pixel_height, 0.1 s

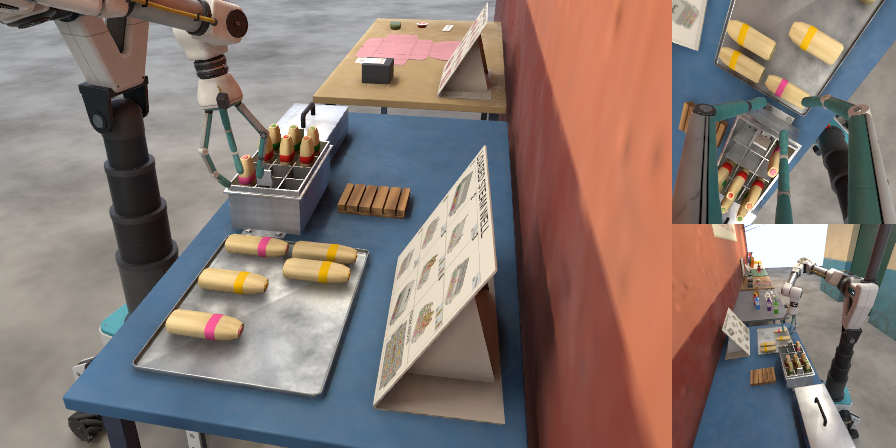R -195 508 1115, 18 98 -4, -95 18 24, 60, tips 0 -36 199, 32 18 199, -32 18 199. Base. Camera 689, -1 49 87, 100 1 0

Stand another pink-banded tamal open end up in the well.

R239195166500499500500t500500500i500500500m500500500 B500500500
